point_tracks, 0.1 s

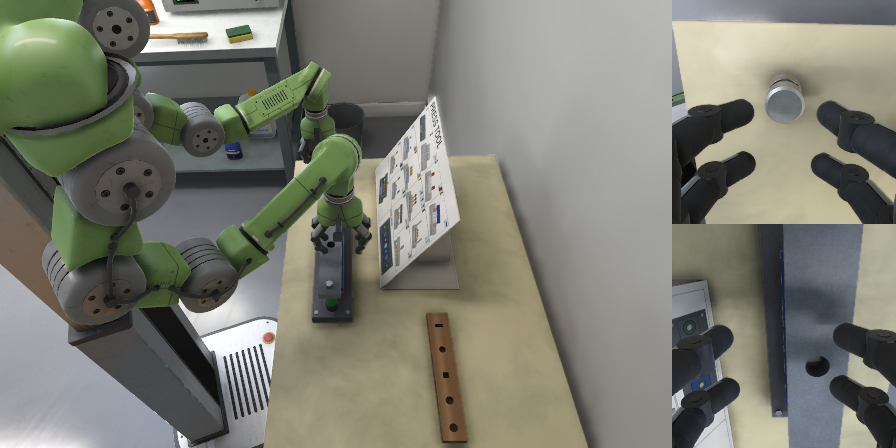R 13 41 975, 4 63 78, -100 1 5, 59, tips 19 -38 147, 18 37 146, -18 37 146, -18 -38 146. L -43 -193 1277, 5 63 77, 100 -2 -5, 37, tips 19 27 146, 18 -26 147, -18 -26 146, -18 26 147. Base. Camera 927, -5 -64 -77
0: (338.8, 206.0, 0.881)
1: (358.3, 241.4, 0.973)
2: (323.0, 241.6, 0.976)
3: (0.019, -0.038, 0.147)
4: (0.018, 0.037, 0.146)
5: (-0.018, 0.037, 0.146)
6: (-0.018, -0.038, 0.146)
10: (316.7, 123.7, 1.185)
11: (329.8, 156.7, 1.276)
12: (310.5, 157.2, 1.279)
13: (0.019, 0.027, 0.146)
14: (0.018, -0.026, 0.147)
15: (-0.018, -0.026, 0.146)
16: (-0.018, 0.026, 0.147)
base: (0.000, 0.000, 0.000)

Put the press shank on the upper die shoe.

0: (360.2, 214.7, 0.849)
1: (378.6, 250.6, 0.940)
2: (341.5, 250.9, 0.944)
4: (0.018, 0.038, 0.146)
5: (-0.018, 0.038, 0.146)
10: (316.9, 123.7, 1.185)
11: (330.0, 156.7, 1.276)
12: (310.6, 157.2, 1.279)
